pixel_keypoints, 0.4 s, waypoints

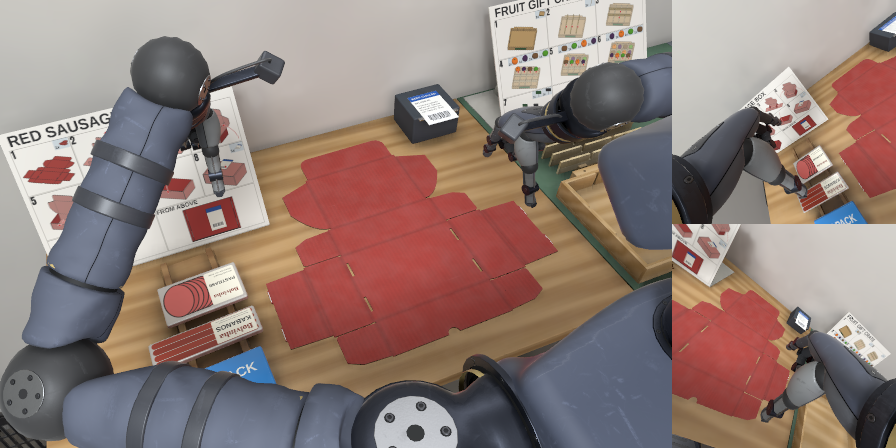R 257 -76 802, 4 67 74, -34 -68 65, 72, tips 15 -12 123, 16 105 124, 6 44 80, -10 40 74, -22 38 71. L -173 -88 736, 4 67 74, 34 68 -65, 72, tips 15 12 123, 15 -106 124, 6 -43 74, -10 -40 66, -21 -39 60. Base. Camera 832, -4 -67 -74

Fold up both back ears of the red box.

R686324515685447519653398508t500509501i500492501m500499495r500500493l501501489 L357298515382437519375382509t500490502i500509502m500500500r500500501l500500500 B499500500
